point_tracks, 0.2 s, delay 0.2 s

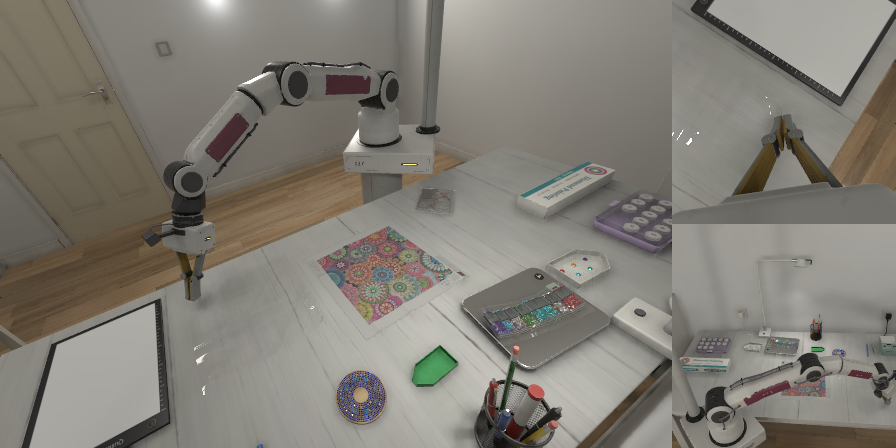R -347 167 733, -8 95 30, -96 -16 25, 1. Camera 561, -12 -80 -59
0: (189.0, 245.8, 0.697)
1: (195.7, 292.6, 0.731)
2: (188.4, 290.6, 0.736)

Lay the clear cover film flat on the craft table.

0: (188.6, 250.1, 0.707)
1: (195.0, 296.0, 0.741)
2: (188.0, 294.2, 0.746)
